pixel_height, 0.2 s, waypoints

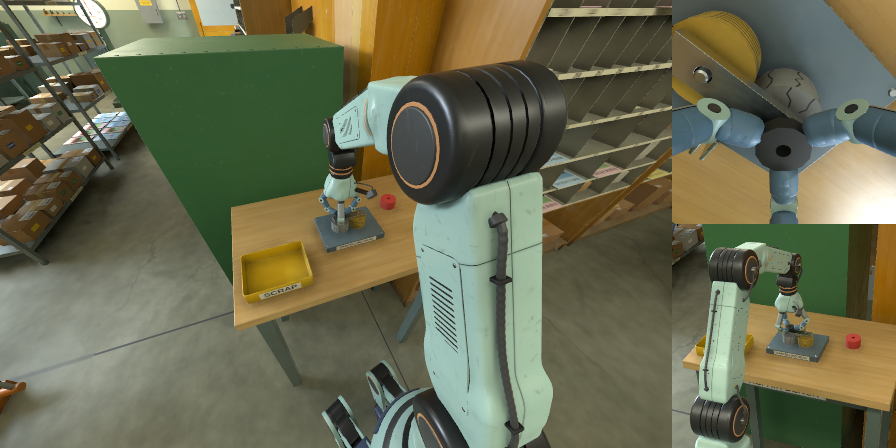R 12 457 503, 0 100 0, -86 0 -52, 26, tips 0 -21 131, 18 10 132, -18 10 132. Camera 525, 0 70 72, 100 0 0

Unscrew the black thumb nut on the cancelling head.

R339215069500442500485t500505497i490495494m509495494
